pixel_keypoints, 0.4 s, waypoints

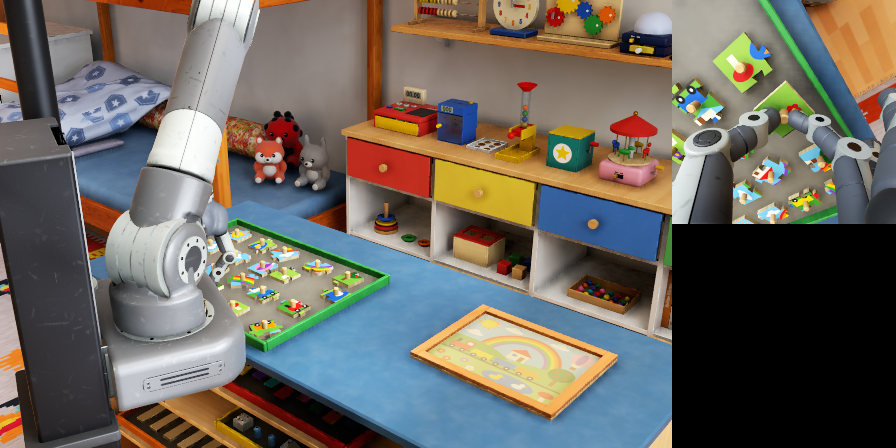R -277 111 1729, 2 92 39, -99 8 -14, 6, tips 0 -16 176, 30 102 173, 0 14 178, -30 102 173. Base. Camera 845, -2 -92 -39

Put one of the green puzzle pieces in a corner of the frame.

R372495494382573494373574495t500511495i500494502m500482492r500494502
